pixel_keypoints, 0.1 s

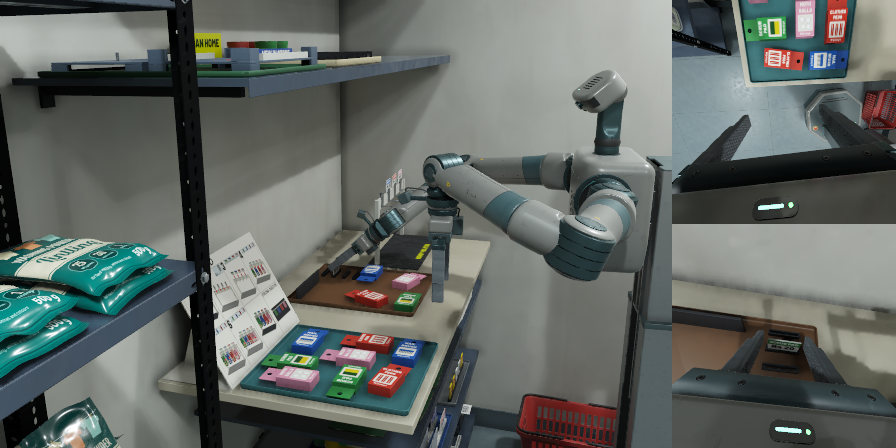R 1 137 2313, -71 56 42, 33 -25 91, 74. L 232 136 1467, 2 96 26, 24 -26 94, 128. Base. Camera 788, -2 -96 -26

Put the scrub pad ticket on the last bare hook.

R524529500495562502503552498 L604512500 B500500500
